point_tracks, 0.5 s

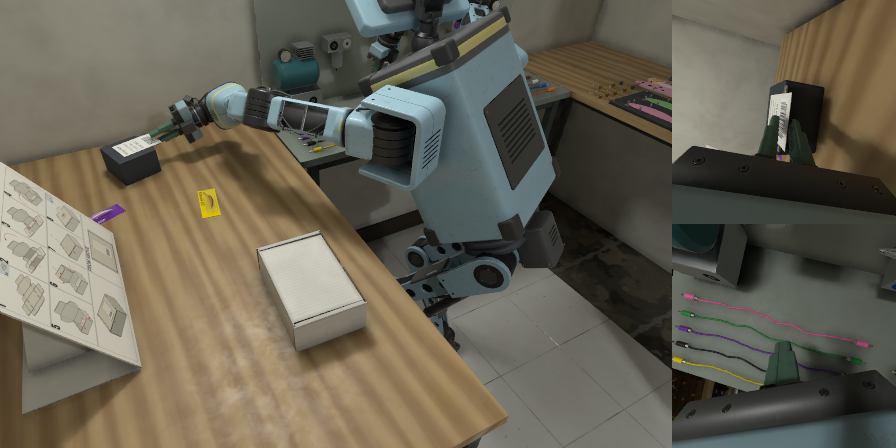R 125 -489 1520, -27 61 74, 58 -51 63, 0. L -523 -252 1338, -86 49 -15, 26 67 70, 15. Base. Camera 1550, -1 -77 -63
0: (385.8, 42.1, 1.431)
1: (371.3, 75.9, 1.514)
2: (374.5, 74.0, 1.527)
10: (192.6, 117.6, 1.356)
11: (158.3, 141.0, 1.350)
12: (152.0, 131.5, 1.326)
base: (0.000, 0.000, 0.000)

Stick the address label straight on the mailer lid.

0: (385.8, 42.1, 1.431)
1: (371.4, 75.9, 1.514)
2: (374.6, 74.0, 1.527)
10: (191.2, 115.2, 1.350)
11: (155.4, 136.5, 1.339)
12: (151.7, 130.9, 1.325)
